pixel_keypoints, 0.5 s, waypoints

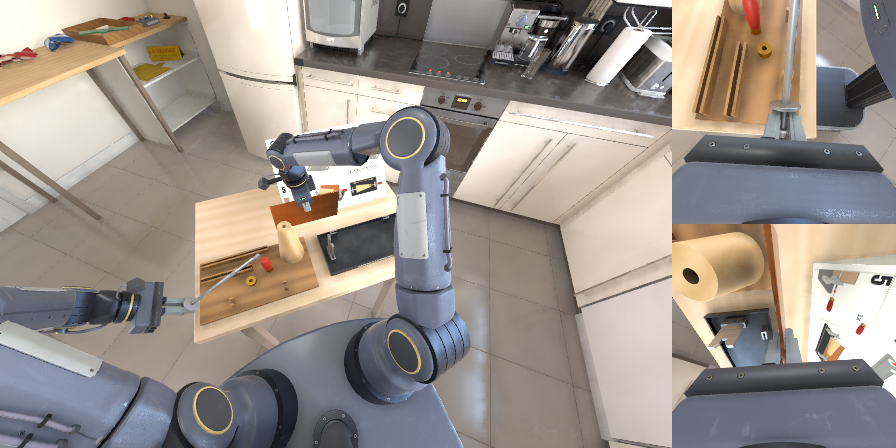R -94 -57 749, 13 52 84, -33 -78 53, 4. L -397 225 634, 63 26 73, 33 77 -55, 9. Base. Camera 1474, 0 -59 -81

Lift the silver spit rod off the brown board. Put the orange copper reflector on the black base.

R524432520526473518524468512 L281639523340632489341621481 B500500500
